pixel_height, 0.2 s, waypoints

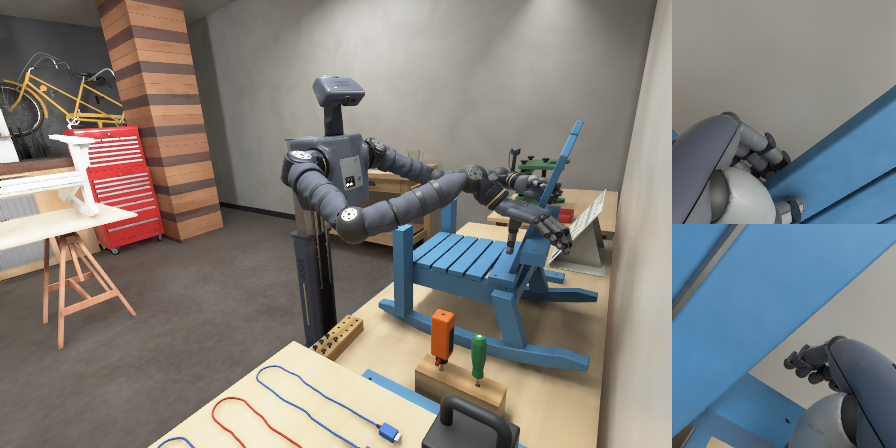R 451 322 723, 21 97 -15, 76 -25 -60, 96, tips 15 -11 123, 21 104 125, 4 105 125, -12 105 122, -27 100 104. L 636 243 990, -25 -5 -97, -93 -25 25, 13, tips 15 -33 124, 21 -62 125, 3 -62 126, -13 -63 122, -27 -66 109. Base. Camera 664, -2 30 95, 100 7 0

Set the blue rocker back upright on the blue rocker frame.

R536246344511502516500t500500500i499500501m500500500r500500500l499503498 L548187420501500500487t502495499i500505499m501503499r500501500l500499500 B500500500
